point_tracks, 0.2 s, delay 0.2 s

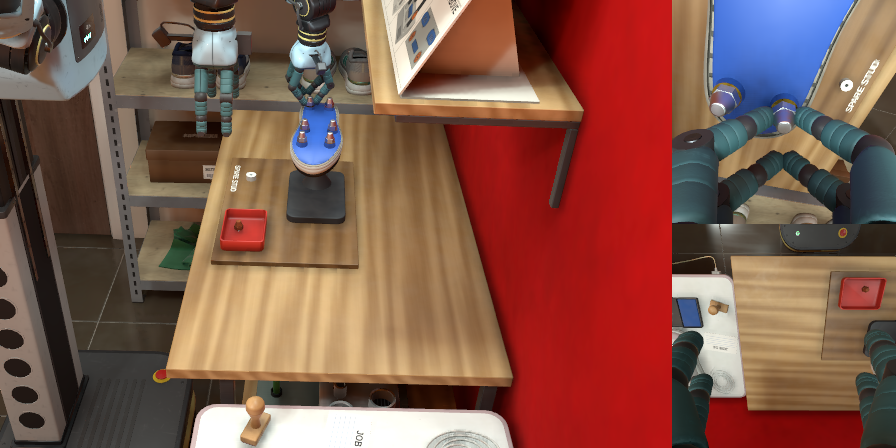R -183 -181 1165, -5 82 57, -2 -57 82, 112, tips 19 -66 131, 19 66 131, -19 66 131, -19 -66 131. L -61 -284 1644, -8 74 67, -96 13 -25, 12, tips 19 14 131, 19 -14 130, -19 -7 128, -19 6 128. Base. Camera 940, 5 -82 -57
0: (214.2, 32.6, 1.097)
1: (213.0, 126.5, 1.111)
2: (222.1, 89.0, 1.219)
3: (0.019, -0.066, 0.131)
4: (0.019, 0.066, 0.131)
5: (-0.019, 0.066, 0.131)
6: (-0.019, -0.066, 0.131)
10: (310.3, 45.0, 1.563)
11: (300.1, 94.6, 1.640)
12: (314.1, 93.4, 1.648)
13: (0.019, 0.014, 0.131)
14: (0.019, -0.014, 0.130)
15: (-0.019, -0.007, 0.128)
16: (-0.019, 0.006, 0.128)
base: (0.000, 0.000, 0.000)

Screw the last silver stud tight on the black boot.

0: (214.2, 32.6, 1.097)
1: (213.1, 126.6, 1.111)
2: (222.1, 89.1, 1.219)
10: (310.6, 44.8, 1.564)
11: (308.6, 93.2, 1.647)
12: (316.6, 95.3, 1.640)
13: (0.019, 0.005, 0.127)
14: (0.019, 0.000, 0.125)
15: (-0.019, -0.001, 0.125)
16: (-0.019, -0.001, 0.125)
